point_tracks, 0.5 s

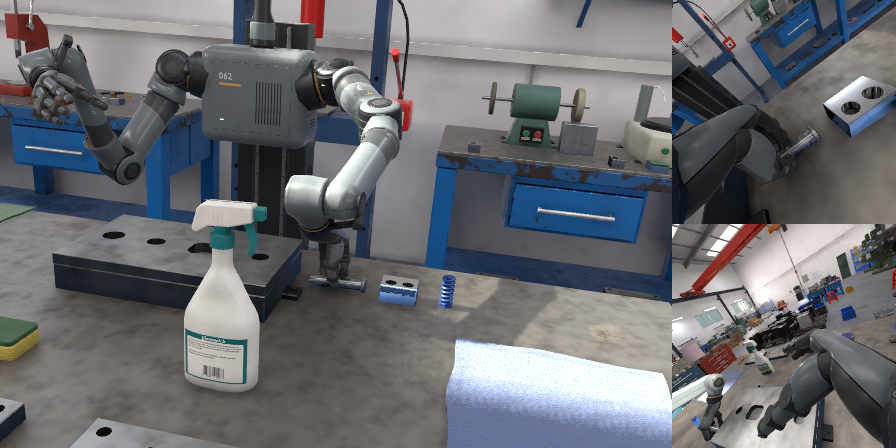R -498 -235 1210, 85 52 -10, -22 17 -96, 96, tips 17 -13 122, 29 106 124, 6 107 125, -18 107 121. L -1 110 1195, 2 95 30, -26 29 -92, 14, tips 18 -35 122, 25 -65 124, 6 -65 124, -14 -64 121. Camera 507, 7 -94 -32
0: (34.4, 74.2, 1.222)
1: (100.2, 104.4, 1.265)
2: (64.0, 103.4, 1.154)
3: (0.017, -0.013, 0.122)
4: (0.029, 0.106, 0.124)
5: (0.006, 0.107, 0.125)
6: (-0.018, 0.107, 0.121)
10: (333.5, 220.3, 1.159)
11: (332.3, 282.4, 1.179)
12: (336.8, 275.9, 1.210)
13: (0.018, -0.035, 0.122)
14: (0.025, -0.065, 0.124)
15: (0.006, -0.065, 0.124)
16: (-0.014, -0.064, 0.121)

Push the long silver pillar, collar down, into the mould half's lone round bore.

0: (34.4, 74.1, 1.222)
1: (100.2, 104.3, 1.265)
2: (64.0, 103.3, 1.154)
10: (334.1, 220.9, 1.160)
11: (332.4, 283.5, 1.177)
12: (337.8, 275.8, 1.214)
13: (0.018, -0.032, 0.122)
14: (0.025, -0.068, 0.124)
15: (0.006, -0.069, 0.124)
16: (-0.014, -0.067, 0.121)
